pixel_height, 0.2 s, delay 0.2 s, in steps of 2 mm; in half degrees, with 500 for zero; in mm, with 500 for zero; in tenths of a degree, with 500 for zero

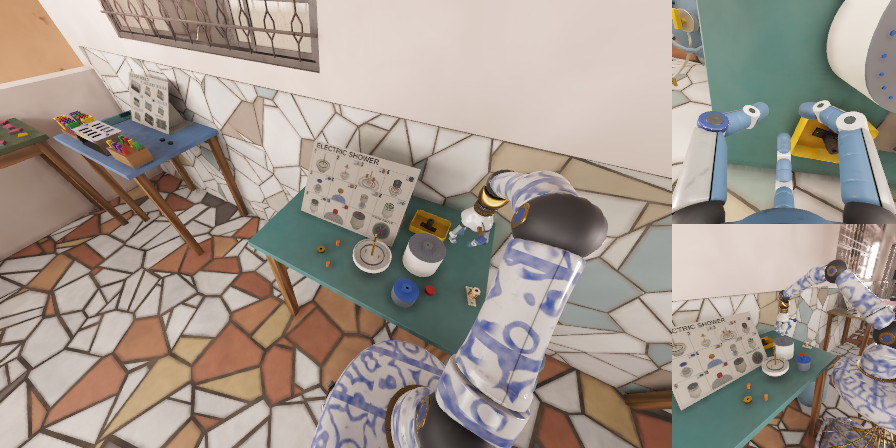R 445 624 485, 1 100 4, -69 -3 73, 41, tips 0 -29 147, 25 14 146, -25 14 147. Base. Camera 1528, 0 75 66, 100 0 0

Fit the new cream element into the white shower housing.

R476263448496502501501t500500500i500500500m500500500 B500500500
